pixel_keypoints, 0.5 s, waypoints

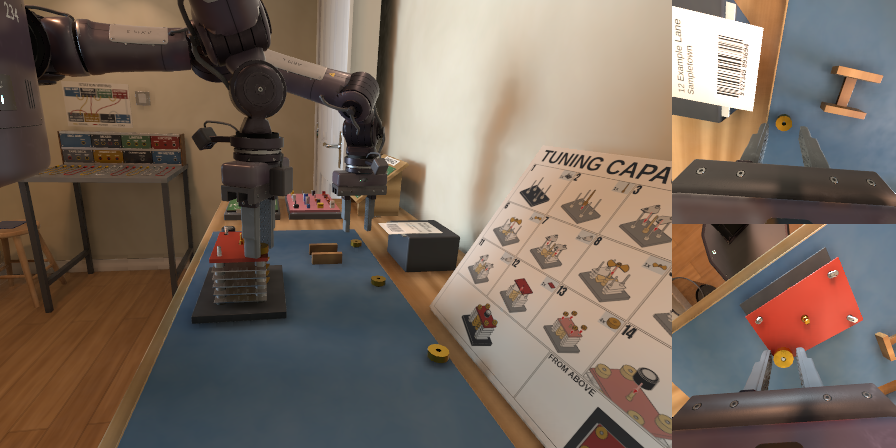R -110 29 530, -4 96 29, 28 -27 92, 32. L 47 4 822, -4 96 28, -96 5 -29, 40. Base. Camera 1148, 4 -96 -29

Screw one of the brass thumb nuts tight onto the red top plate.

R422404499436535515412522483 L523421500 B500500500
